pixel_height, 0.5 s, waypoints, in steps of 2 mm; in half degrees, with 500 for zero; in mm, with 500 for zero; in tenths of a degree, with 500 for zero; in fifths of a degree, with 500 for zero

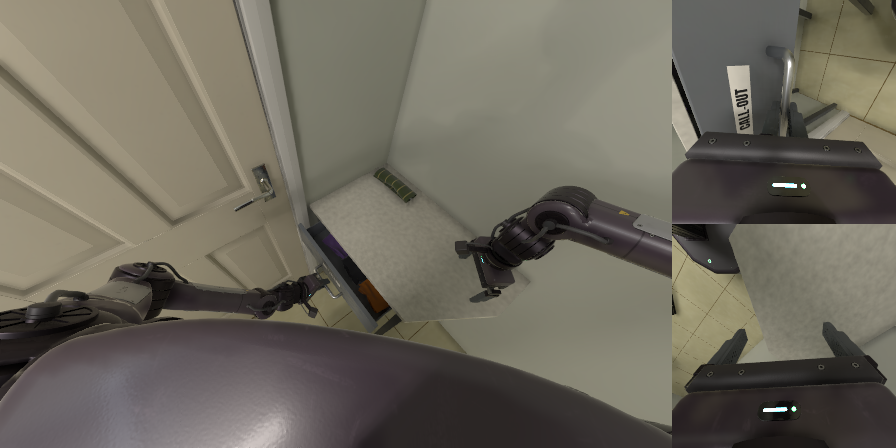R 357 578 206, 0 100 0, 6 0 100, 110. L -42 849 275, 59 69 43, -55 73 -40, 12. Base. Head 9 57. Camera 1531, 0 84 54, 100 0 0

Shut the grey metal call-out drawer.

R469275476500500500500 L337273341501500499494 B500500500
